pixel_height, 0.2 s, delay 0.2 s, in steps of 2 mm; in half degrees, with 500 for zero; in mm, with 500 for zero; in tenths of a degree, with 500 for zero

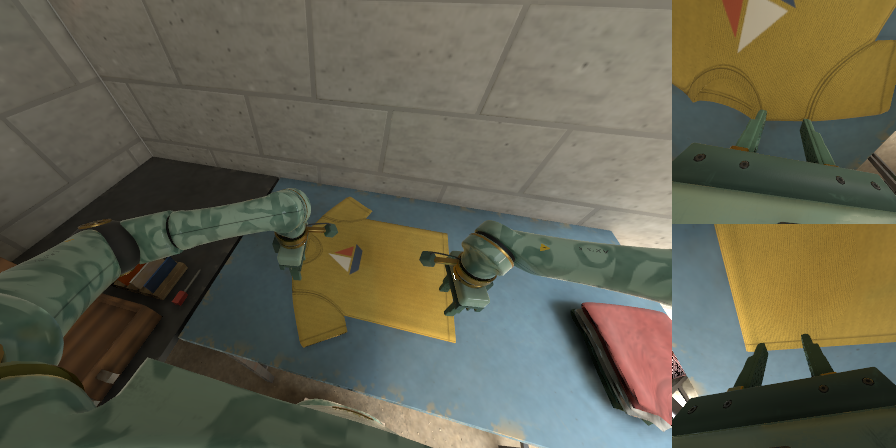R 260 530 226, -1 100 0, 10 1 100, 48. L -96 531 316, -1 100 0, -8 0 -100, 48. Base. Camera 1410, 0 76 65, 100 0 0

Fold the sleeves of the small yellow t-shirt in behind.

R448303428500516500500 L299270428501516500500 B500500500
